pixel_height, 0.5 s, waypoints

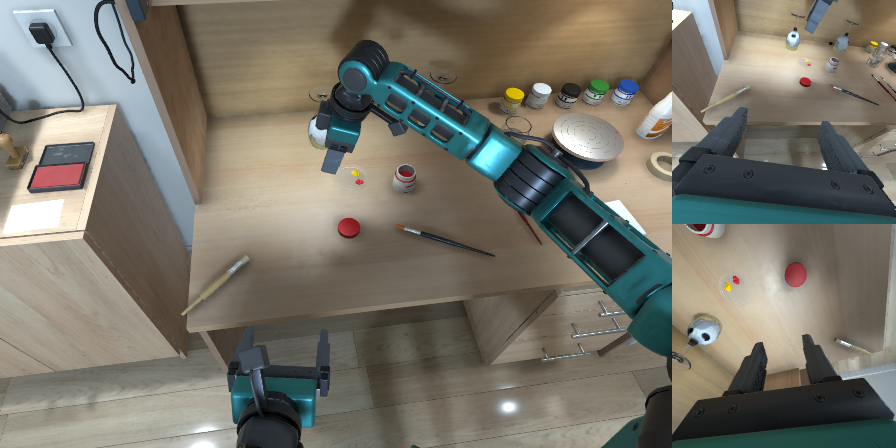R 5 570 572, -21 97 11, -11 9 -99, 49. L -56 579 216, 3 50 87, 100 0 -4, 94. Camera 771, 2 81 59, 100 -2 0

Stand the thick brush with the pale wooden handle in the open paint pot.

R285178201460611519500 L285340192
